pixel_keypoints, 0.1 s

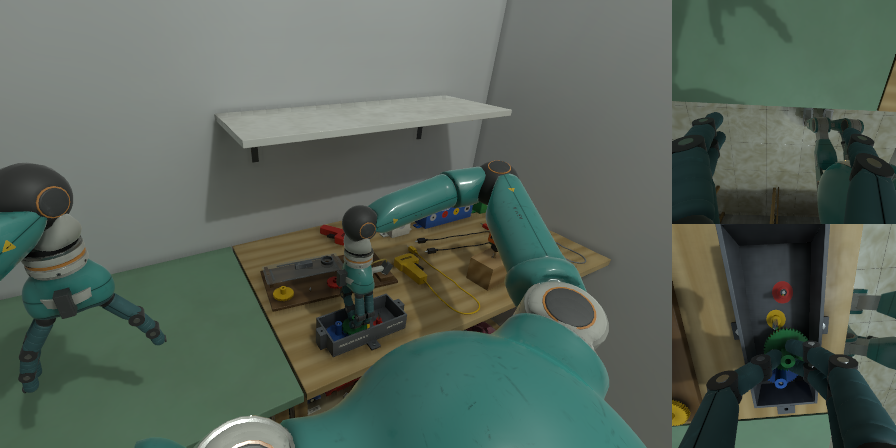R 41 210 807, -3 90 43, 46 39 -79, 3, tips 0 -10 145, 12 10 146, -12 10 146. L -325 178 491, -2 88 48, 89 -21 41, 126, tips 0 75 145, 12 -74 147, -12 -74 147. Base. Camera 617, 2 -88 -48

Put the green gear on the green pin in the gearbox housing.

R520574505516638501519644508t500501499i500500500m500500500 L233588501 B500500500
